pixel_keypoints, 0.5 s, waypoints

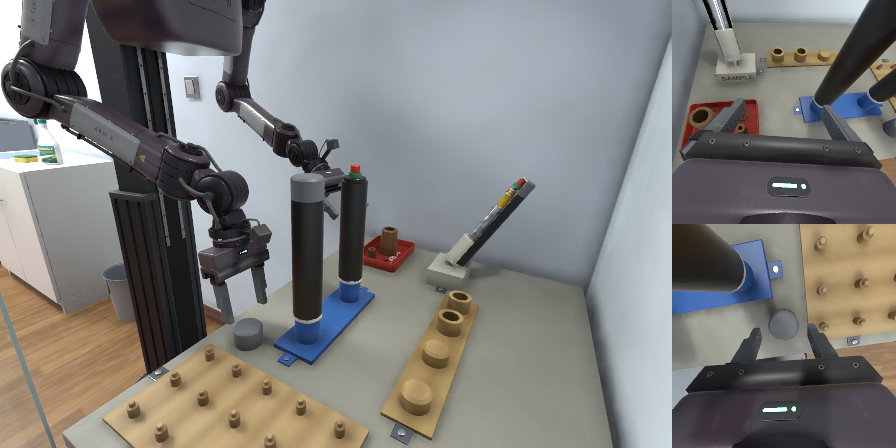R -163 148 601, 11 96 24, -58 26 -77, 66. L 34 -39 844, 60 74 -31, -66 24 -71, 110. Base. Camera 420, 3 -94 -34

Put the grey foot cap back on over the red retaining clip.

R398535506 L485427500 B500500500
